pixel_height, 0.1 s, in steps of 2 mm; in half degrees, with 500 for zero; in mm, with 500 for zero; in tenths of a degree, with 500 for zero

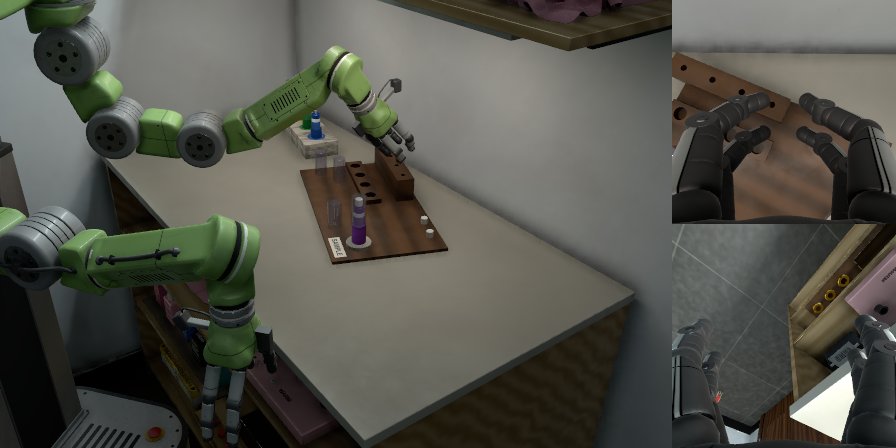R -143 716 723, 0 100 0, 28 0 96, 126, tips 18 -74 147, 18 74 147, -18 74 147, -18 -74 147. L 129 614 1359, 50 80 33, 55 0 -84, 26, tips 18 21 147, 18 -21 146, -18 -21 146, -18 21 146. Base. Camera 1556, 0 51 86, 100 1 0

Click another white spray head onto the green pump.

R241396420 L411161467500505499501t500500500i500501500m500500500r500500500 B500500500
